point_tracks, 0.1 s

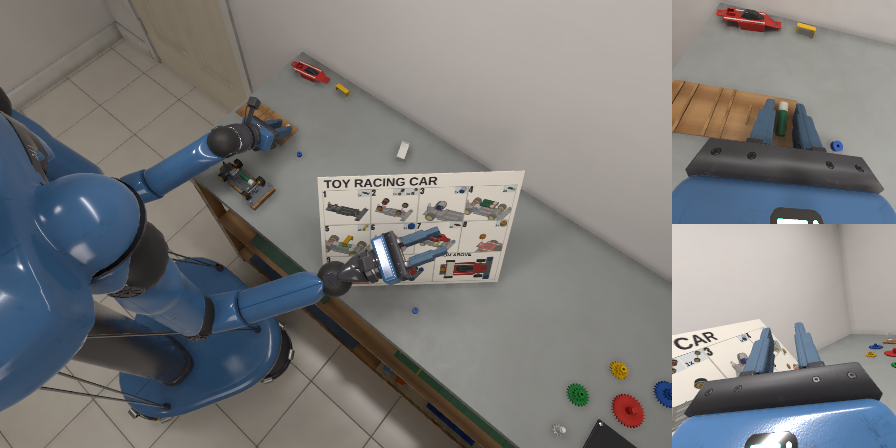R 199 35 836, 90 -36 -24, 26 89 -37, 31. L -152 -274 1211, 55 -33 77, 76 58 -29, 28. Base. Camera 1002, -2 -43 -90
0: (379.6, 261.3, 0.865)
1: (431.7, 229.1, 0.845)
2: (440.7, 252.8, 0.827)
10: (252.3, 133.9, 1.118)
11: (287.7, 131.0, 1.204)
12: (275.7, 122.4, 1.218)
base: (0.000, 0.000, 0.000)

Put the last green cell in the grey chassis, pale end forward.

0: (379.5, 261.4, 0.864)
1: (431.7, 229.2, 0.845)
2: (440.7, 252.9, 0.826)
10: (252.1, 134.0, 1.118)
11: (284.0, 128.7, 1.207)
12: (278.9, 125.1, 1.213)
